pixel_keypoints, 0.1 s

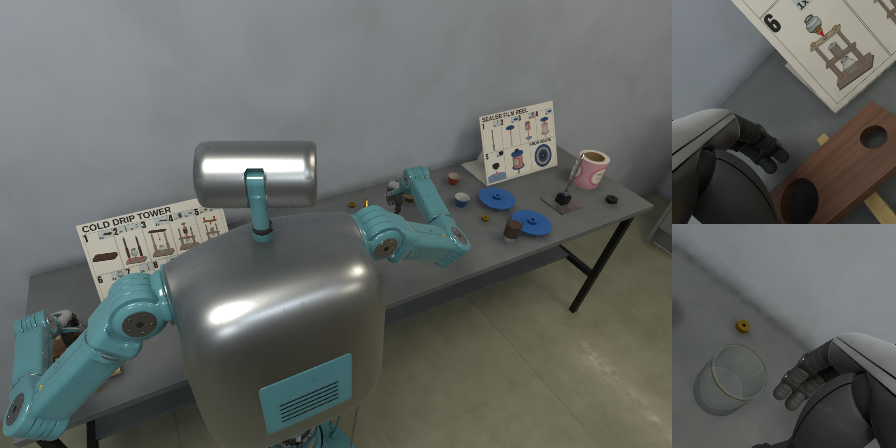R 206 -62 1526, -1 76 65, -23 -64 73, 44, tips 15 17 124, 21 76 125, 4 76 126. L -750 328 1224, -1 76 66, 41 60 -68, 78, tips 15 0 124, 21 -93 125, 4 -93 125. Base. Camera 1104, 2 -76 -65

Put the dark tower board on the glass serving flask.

R560432500559480503553466497t500500500i500500500m499500500 L224634508241696505240652509t500500500i500501500m500500500 B500500500
